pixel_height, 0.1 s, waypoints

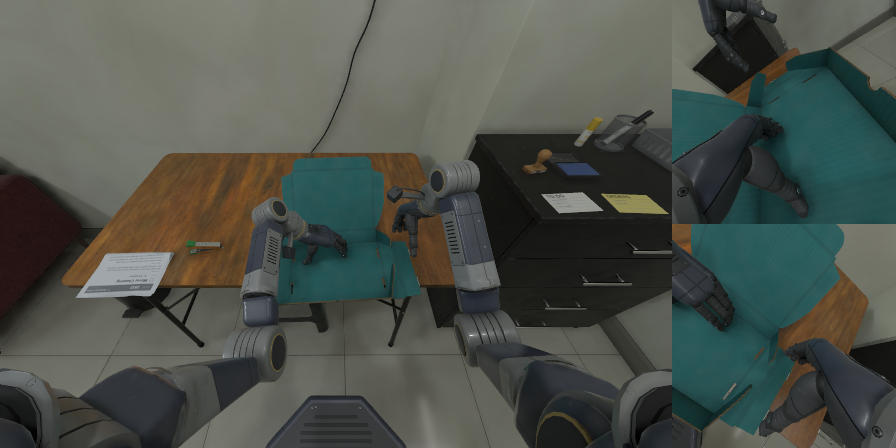R 185 518 409, -3 94 -33, -15 32 93, 96, tips 15 -12 123, 21 106 124, 4 106 125, -13 107 121, -28 105 102. L -33 625 422, 6 100 -2, -97 6 -23, 96, tips 15 15 120, 21 -105 124, 4 -106 125, -13 -107 121, -28 -105 102. Base. Head 0 48. Camera 639, 0 74 67, 100 0 0

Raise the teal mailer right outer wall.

R419245109537527526500t500500501i499500501m500500500r500499500l500499501 L324260002499501502499t497501500i500500500m499502501r500500500l500500500 B500500500 E499500
